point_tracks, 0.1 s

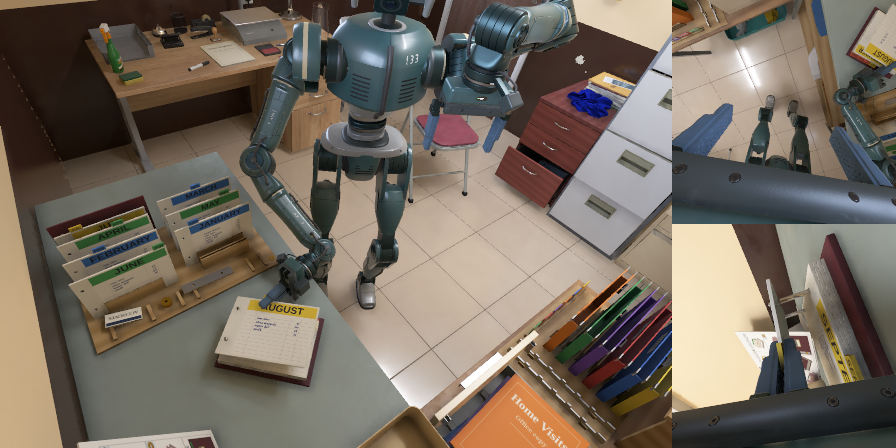R -173 198 916, -65 58 -49, 5 68 73, 4. L 235 -155 722, -8 68 73, -100 -3 -8, 110. Base. Camera 889, 8 -68 -73
0: (298.4, 272.2, 0.975)
1: (263.2, 301.3, 0.907)
2: (265.0, 306.3, 0.925)
10: (479.3, 83.2, 0.635)
11: (424.1, 141.0, 0.717)
12: (489.4, 144.1, 0.727)
base: (0.000, 0.000, 0.000)

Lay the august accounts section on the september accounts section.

0: (298.4, 272.9, 0.979)
1: (263.6, 302.4, 0.913)
2: (265.2, 306.6, 0.928)
10: (479.4, 83.3, 0.635)
11: (424.1, 141.1, 0.717)
12: (489.4, 144.2, 0.728)
